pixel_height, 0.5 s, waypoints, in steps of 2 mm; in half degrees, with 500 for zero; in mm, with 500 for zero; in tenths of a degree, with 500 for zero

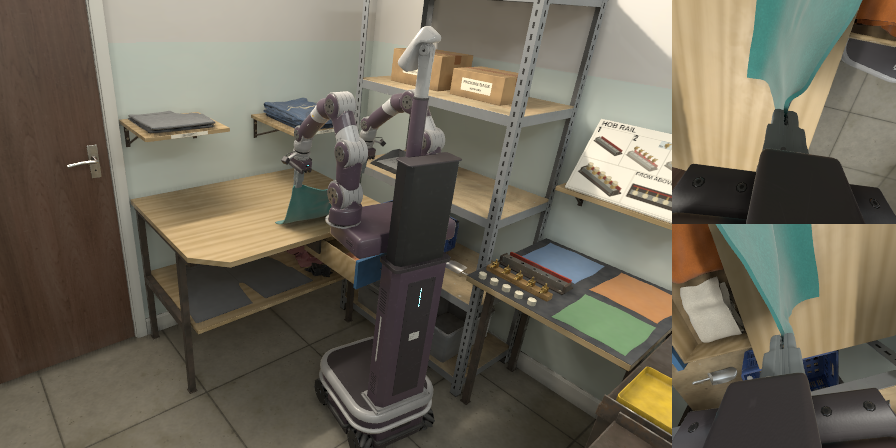R 156 721 2086, -9 99 11, -62 -15 77, 2. L -114 722 1873, -9 99 13, 61 15 -77, 3. Base. Camera 1744, 3 43 90, 100 -6 0

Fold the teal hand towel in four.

R356165537505500504499 L289179536504499504498 B500500500
